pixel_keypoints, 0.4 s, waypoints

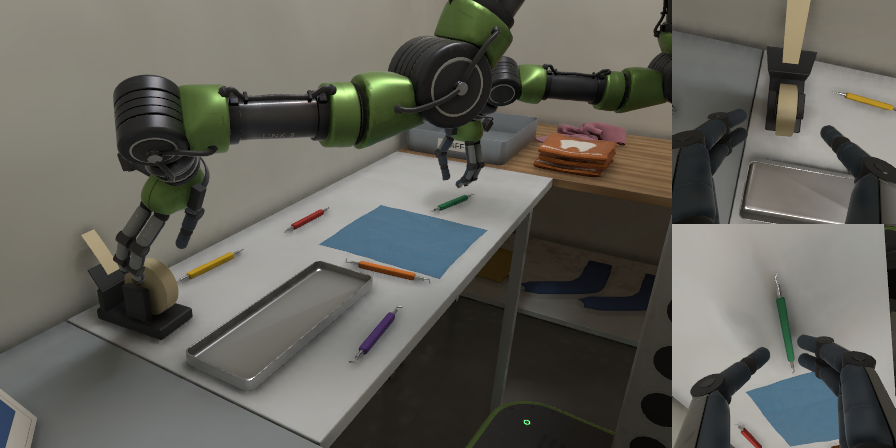R 266 -105 1270, -8 91 40, 63 36 -69, 30, tips 0 -24 146, 12 23 147, -12 23 147. L -244 40 783, -34 79 51, 44 -35 83, 81, tips 0 50 145, 12 -48 146, -12 -48 146. Base. Camera 470, 1 -92 -39

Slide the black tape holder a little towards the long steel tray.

R622351499609426496625433501t500500500i500500500m500500500 L339435501345523498298564503t500500500i500500500m500500500 B500500500
